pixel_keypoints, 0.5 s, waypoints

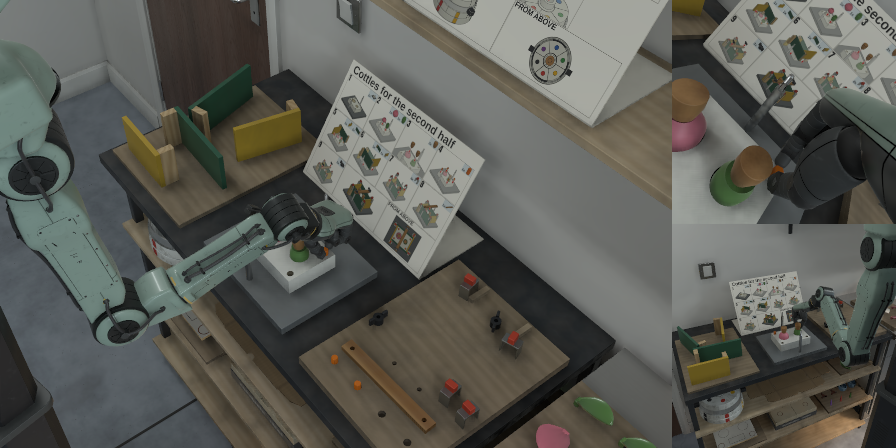R -22 49 1812, 5 64 77, 61 -63 49, 1, tips 20 42 149, 21 70 150, 8 55 76, -14 52 67. Camera 1434, 0 -69 -73

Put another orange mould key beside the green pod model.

R485478500484539499492528501t500499500i500501500m500499500r500500500
